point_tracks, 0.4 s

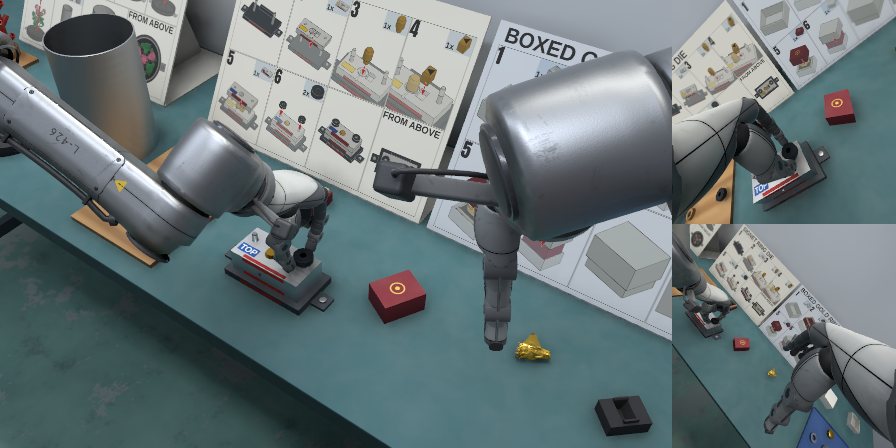R 129 39 551, 0 73 68, 28 -66 70, 104, tips 9 -10 133, 25 112 135, 7 113 135, -11 113 131. L -45 36 871, 0 72 69, -59 56 -59, 14, tips 15 -30 134, 17 -72 135, 7 -48 68, -11 -47 60. Base. Camera 688, -1 -73 -69
0: (523.0, 151.6, 0.469)
1: (485.3, 330.3, 0.508)
2: (503.6, 220.8, 0.594)
3: (0.009, -0.010, 0.133)
4: (0.025, 0.112, 0.135)
5: (0.007, 0.113, 0.135)
6: (-0.011, 0.113, 0.131)
10: (295.4, 179.0, 0.788)
11: (290.9, 259.5, 0.861)
12: (307.4, 243.8, 0.881)
13: (0.015, -0.030, 0.134)
14: (0.017, -0.072, 0.135)
15: (0.007, -0.048, 0.068)
16: (-0.011, -0.047, 0.060)
base: (0.000, 0.000, 0.000)

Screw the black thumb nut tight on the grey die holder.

0: (521.4, 150.8, 0.469)
1: (483.9, 329.6, 0.508)
2: (502.5, 220.2, 0.594)
10: (278.0, 183.9, 0.781)
11: (274.7, 265.8, 0.852)
12: (292.9, 249.0, 0.873)
13: (0.015, -0.028, 0.134)
14: (0.017, -0.074, 0.135)
15: (0.007, -0.047, 0.074)
16: (-0.011, -0.044, 0.067)
